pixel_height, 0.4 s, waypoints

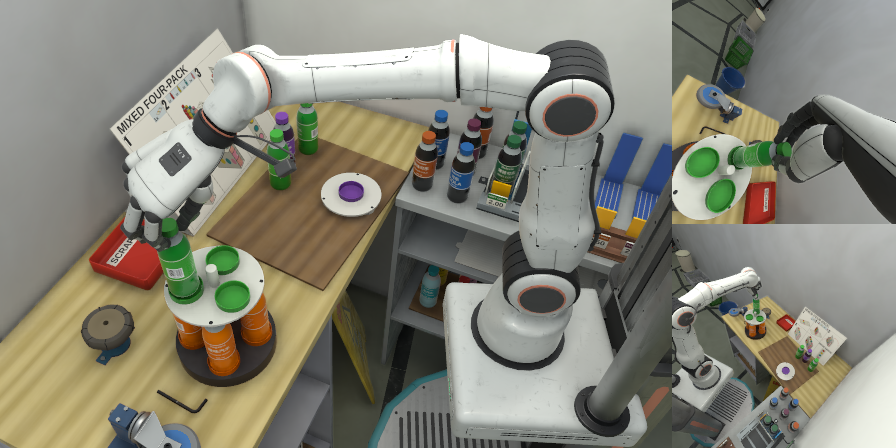R -263 758 679, -24 94 22, -74 -3 -67, 20, tips 21 46 176, 34 87 178, 8 90 178, -14 61 79, -31 59 72. Camera 1125, 0 74 67, 100 0 0

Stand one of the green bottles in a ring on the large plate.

R171233356500500500491t500502500i499499499m500499500r500500500l501500501
